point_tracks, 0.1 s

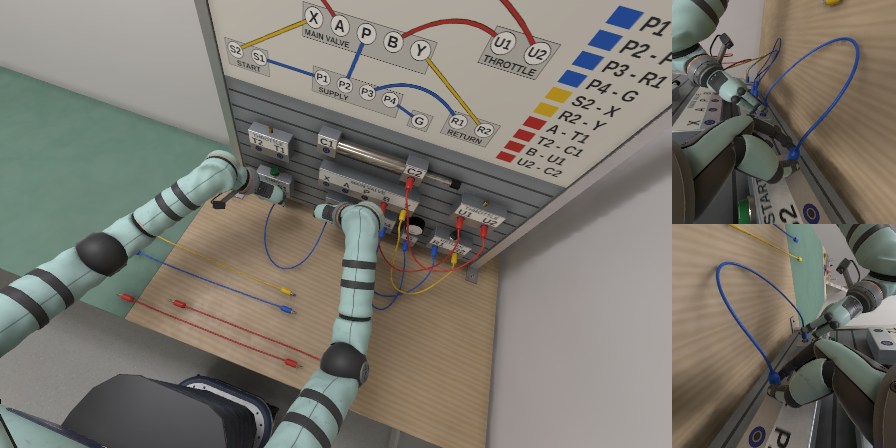R -18 -25 844, 11 -2 99, -95 -30 10, 2, tips 14 29 104, 14 49 105, 6 38 52. L -158 -75 853, 5 -4 100, -94 -35 3, 0, tips 14 -31 104, 23 -50 105, 6 -38 53. Base. Camera 809, 11 -49 -86
0: (321.2, 213.6, 0.725)
1: (332.1, 215.0, 0.843)
2: (324.5, 212.6, 0.845)
3: (0.014, 0.029, 0.104)
4: (0.014, 0.049, 0.105)
5: (0.006, 0.038, 0.052)
10: (265.3, 193.3, 0.733)
11: (273.7, 194.3, 0.854)
12: (280.6, 196.9, 0.853)
13: (0.014, -0.031, 0.104)
14: (0.023, -0.050, 0.105)
15: (0.006, -0.038, 0.053)
base: (0.000, 0.000, 0.000)

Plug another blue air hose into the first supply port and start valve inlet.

0: (321.4, 213.3, 0.726)
1: (332.0, 214.7, 0.844)
2: (324.9, 212.5, 0.846)
3: (0.014, 0.039, 0.101)
4: (0.015, 0.039, 0.102)
5: (0.005, 0.038, 0.053)
10: (265.7, 193.3, 0.735)
11: (274.1, 194.4, 0.855)
12: (280.9, 197.0, 0.855)
13: (0.014, -0.041, 0.101)
14: (0.018, -0.039, 0.101)
